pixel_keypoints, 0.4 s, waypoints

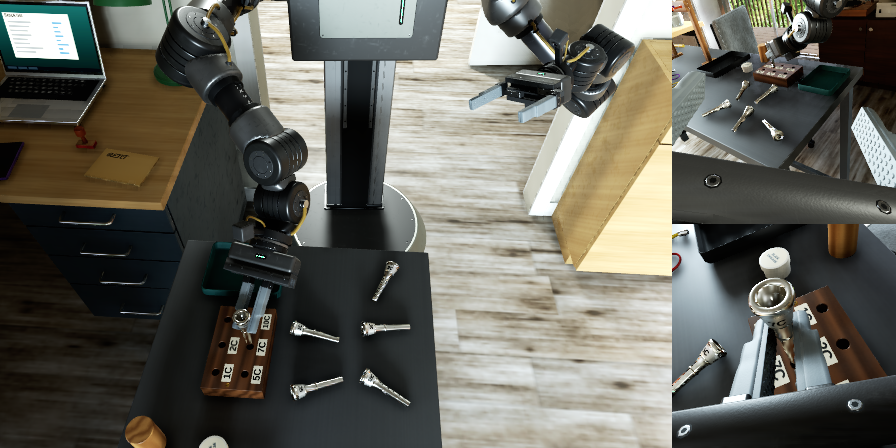R -143 158 769, -26 95 -19, -96 -22 19, 14. L 294 -208 872, -84 46 -29, -48 -37 80, 110. Camera 789, 0 -65 -76

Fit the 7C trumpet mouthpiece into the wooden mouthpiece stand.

R431540504416650504404645500 L708290500
